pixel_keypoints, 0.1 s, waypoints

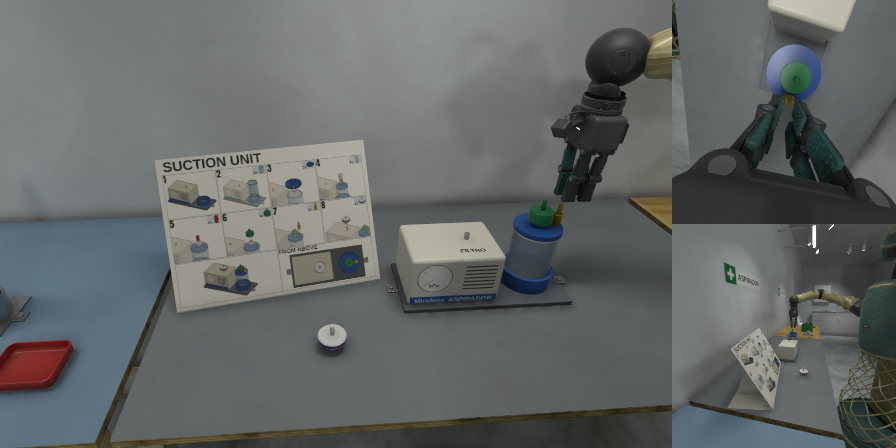R 442 -65 788, 0 85 53, -2 -53 85, 16. Base. Camera 597, -1 -84 -54

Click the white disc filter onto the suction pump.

R750342483735445483725432484 B500500500
